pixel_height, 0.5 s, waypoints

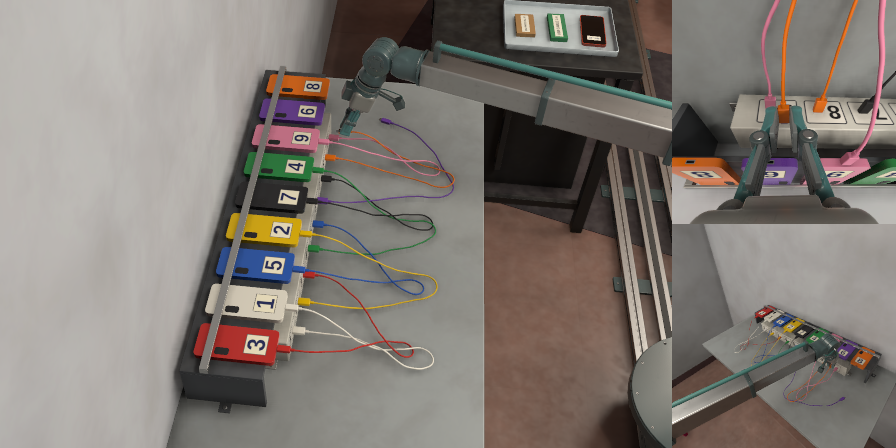R 26 1345 1511, -34 94 1, -3 0 -100, 12. Base. Camera 1434, 0 75 66, 100 0 0

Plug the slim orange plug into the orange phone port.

R342091126500509500488 B500500500
